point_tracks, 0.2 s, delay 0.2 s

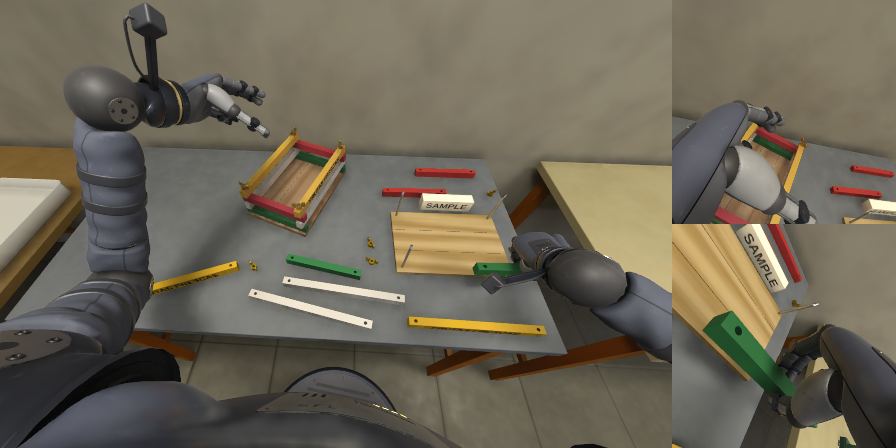R 398 95 540, 44 54 72, 4 -81 59, 13, tips 15 34 124, 24 62 125, 7 62 125, -10 42 56, -22 42 51. L -141 -206 475, 78 18 59, 25 79 -56, 96, tips 15 12 123, 23 -106 124, 6 -106 125, -10 -40 67, -22 -39 60. Base. Camera 624, 0 -59 -81
0: (530.4, 239.7, 0.454)
1: (527.5, 275.2, 0.530)
2: (521.3, 261.0, 0.550)
3: (0.015, 0.034, 0.124)
4: (0.024, 0.062, 0.125)
5: (0.007, 0.062, 0.125)
6: (-0.010, 0.042, 0.056)
7: (-0.022, 0.042, 0.051)
10: (185.8, 78.7, 0.404)
11: (261.9, 130.0, 0.442)
12: (256.6, 95.8, 0.508)
13: (0.015, 0.012, 0.123)
14: (0.023, -0.106, 0.124)
15: (0.006, -0.106, 0.125)
16: (-0.010, -0.040, 0.067)
17: (-0.022, -0.039, 0.060)
base: (0.000, 0.000, 0.000)

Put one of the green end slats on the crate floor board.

0: (544.7, 226.0, 0.439)
1: (534.4, 254.5, 0.529)
2: (527.7, 246.4, 0.540)
3: (0.016, 0.053, 0.117)
4: (0.023, 0.053, 0.122)
5: (0.006, 0.053, 0.121)
6: (-0.010, 0.043, 0.056)
7: (-0.021, 0.041, 0.052)
10: (185.8, 78.7, 0.404)
11: (261.9, 130.0, 0.443)
12: (256.6, 95.9, 0.508)
15: (0.005, -0.106, 0.125)
16: (-0.010, -0.041, 0.066)
17: (-0.021, -0.040, 0.061)
